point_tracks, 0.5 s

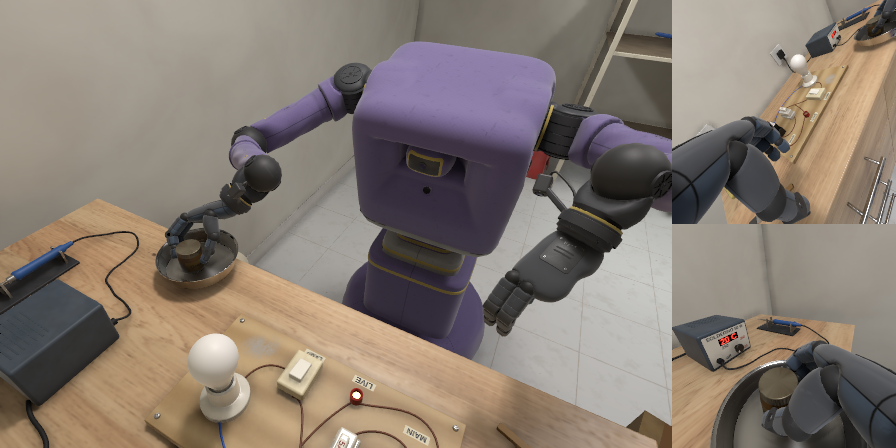R -271 56 700, -19 98 -7, -97 -18 19, 38, tips 17 14 106, 26 67 107, 7 67 107. L 233 110 485, -3 78 63, 79 -36 49, 55, tips 17 -5 106, 26 -75 107, 7 -75 107. Camera 1329, 3 -78 -62
0: (205.2, 190.9, 0.709)
1: (205.1, 255.8, 0.695)
2: (177.8, 250.0, 0.705)
3: (0.017, 0.014, 0.106)
4: (0.026, 0.067, 0.107)
5: (0.007, 0.067, 0.107)
10: (549.4, 237.9, 0.410)
11: (528.5, 294.0, 0.504)
12: (496.5, 321.1, 0.467)
13: (0.017, -0.005, 0.106)
14: (0.026, -0.075, 0.107)
15: (0.007, -0.075, 0.107)

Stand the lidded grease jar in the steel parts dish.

0: (205.3, 191.2, 0.709)
1: (208.1, 256.7, 0.694)
2: (175.2, 249.7, 0.707)
3: (0.017, 0.005, 0.105)
4: (0.026, 0.075, 0.107)
5: (0.007, 0.075, 0.107)
10: (549.4, 238.1, 0.410)
11: (528.3, 294.3, 0.504)
12: (496.6, 321.1, 0.467)
